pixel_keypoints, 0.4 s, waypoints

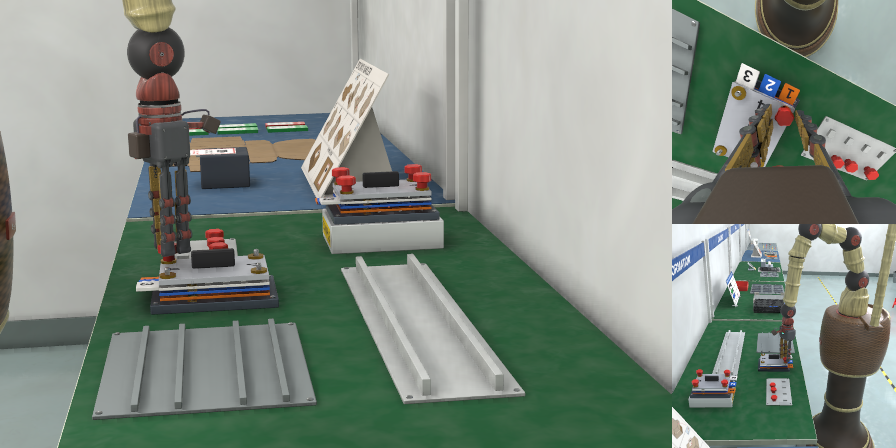R -254 21 1689, 3 97 22, -56 -17 81, 38. Base. Camera 1277, -2 -97 -22

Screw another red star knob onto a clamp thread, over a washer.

R327386498342509498322499499 B500500500
